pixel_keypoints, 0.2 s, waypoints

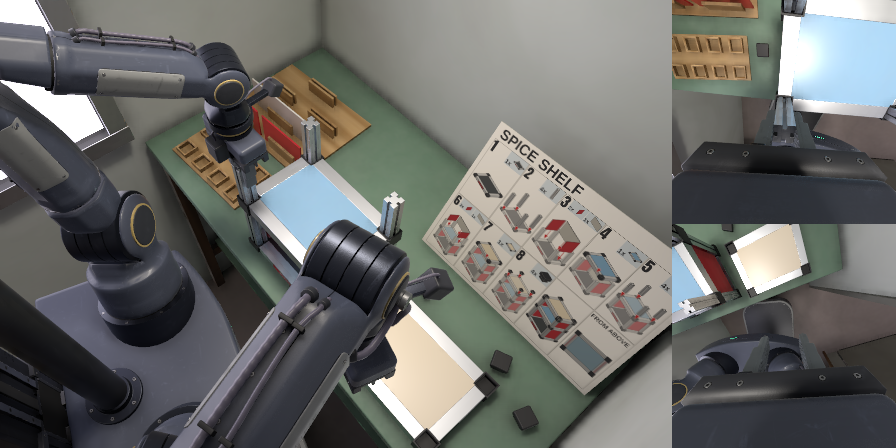R 15 157 612, 0 53 85, 41 77 -48, 42. L -160 -87 913, 0 53 85, 65 65 -41, 25. Base. Camera 1746, 0 -53 -85

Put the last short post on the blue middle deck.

R515641500 L397359507412434512405423501 B500500500
